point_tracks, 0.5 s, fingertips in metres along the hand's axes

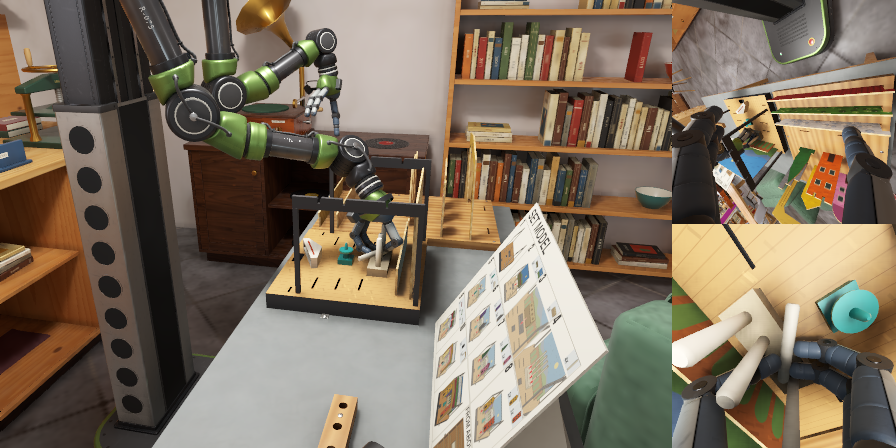R 95 72 1146, 6 94 32, -76 -17 63, 8, tips 0 -11 129, 12 17 131, -12 12 130. L -35 -305 1497, -12 97 -20, 51 23 83, 126, tips 0 75 146, 12 -74 147, -12 -75 147. Base. Camera 529, 0 -93 -38
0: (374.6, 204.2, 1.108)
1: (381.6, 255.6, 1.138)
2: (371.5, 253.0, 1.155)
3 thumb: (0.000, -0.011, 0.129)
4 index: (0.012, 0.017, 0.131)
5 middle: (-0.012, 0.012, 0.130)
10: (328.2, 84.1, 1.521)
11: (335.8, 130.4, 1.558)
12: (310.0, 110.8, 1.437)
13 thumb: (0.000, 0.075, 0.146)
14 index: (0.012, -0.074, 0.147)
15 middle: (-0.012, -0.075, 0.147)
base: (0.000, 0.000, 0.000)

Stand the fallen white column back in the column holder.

0: (374.8, 203.4, 1.106)
1: (380.3, 254.5, 1.139)
2: (373.2, 252.7, 1.151)
3 thumb: (0.000, -0.010, 0.128)
4 index: (0.012, 0.014, 0.129)
5 middle: (-0.012, 0.009, 0.128)
15 middle: (-0.012, -0.074, 0.147)
